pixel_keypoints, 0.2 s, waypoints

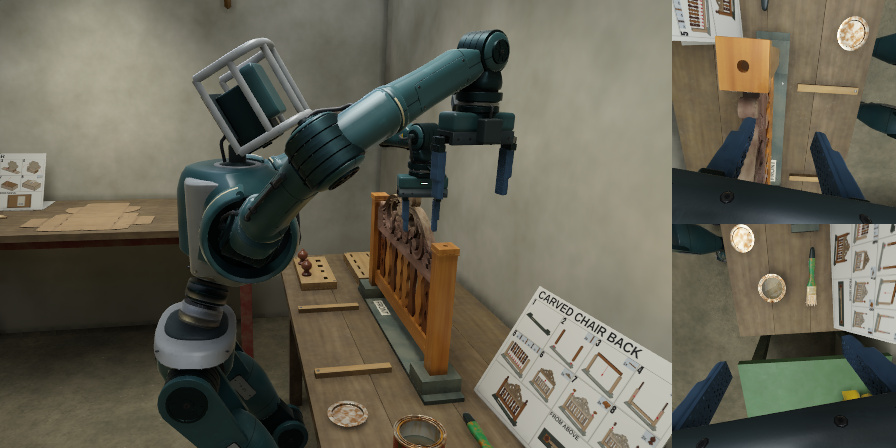R 216 -56 810, -2 96 27, 94 -7 33, 110. L 198 4 1189, -1 96 27, -100 0 -1, 56. Base. Camera 1419, 2 -96 -27

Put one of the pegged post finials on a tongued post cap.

R639333500 L565426541547497545578499536 B500500500
